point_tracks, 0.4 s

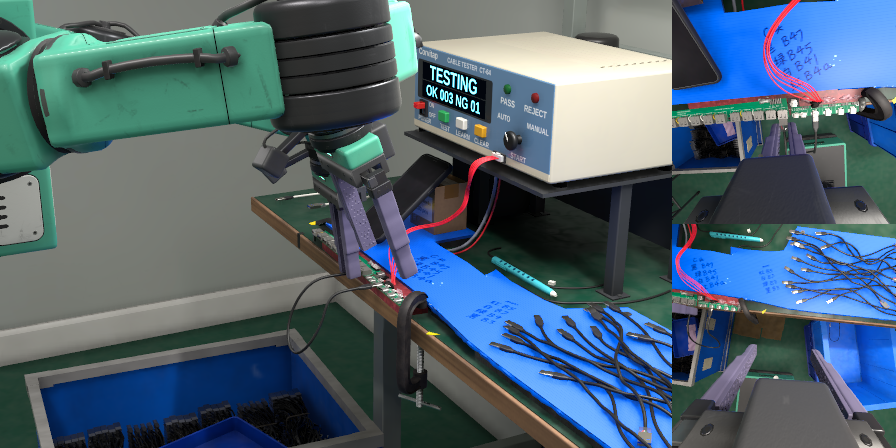R 51 28 1058, 32 83 45, 43 29 -85, 79. L 17 54 1323, 13 92 38, 40 30 -87, 11. Camera 497, -1 -94 -33
0: (347.3, 149.7, 1.004)
1: (362.3, 235.5, 1.100)
2: (407.2, 265.6, 1.016)
10: (336.9, 178.4, 1.278)
11: (353.4, 268.9, 1.309)
12: (343.5, 260.8, 1.336)

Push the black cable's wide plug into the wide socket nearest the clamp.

0: (347.8, 149.8, 1.004)
1: (362.6, 235.6, 1.100)
2: (407.6, 265.8, 1.016)
10: (341.7, 176.9, 1.280)
11: (357.5, 265.5, 1.317)
12: (351.1, 260.3, 1.334)
